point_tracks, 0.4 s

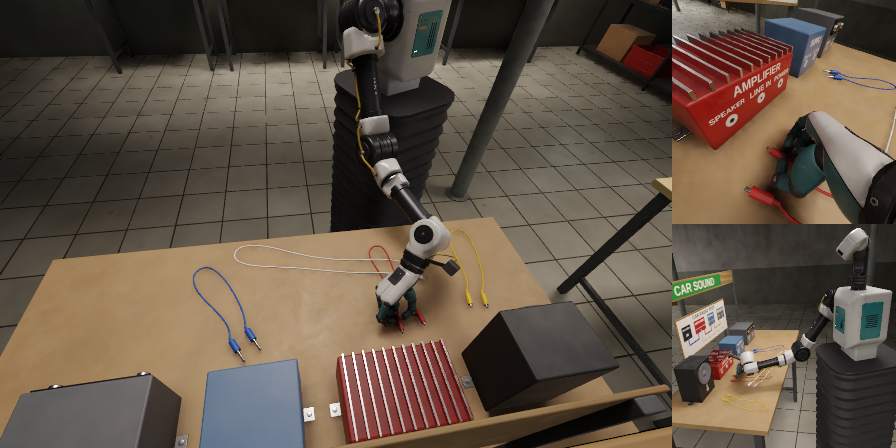R 149 238 750, 14 91 39, -92 26 -28, 10, tips 17 28 105, 18 63 106, 6 43 73, -10 40 65, -21 40 59. Base. Camera 716, 3 -67 -74
0: (393.6, 279.8, 0.703)
1: (402.2, 319.4, 0.754)
2: (391.5, 323.7, 0.745)
3: (0.017, 0.028, 0.105)
4: (0.018, 0.063, 0.106)
5: (0.006, 0.043, 0.073)
6: (-0.010, 0.040, 0.065)
7: (-0.021, 0.040, 0.059)
base: (0.000, 0.000, 0.000)

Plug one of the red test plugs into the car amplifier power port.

0: (391.6, 281.9, 0.705)
1: (400.7, 321.0, 0.757)
2: (389.3, 325.7, 0.748)
3: (0.018, 0.028, 0.106)
4: (0.018, 0.066, 0.107)
5: (0.006, 0.043, 0.075)
6: (-0.010, 0.040, 0.067)
7: (-0.021, 0.039, 0.060)
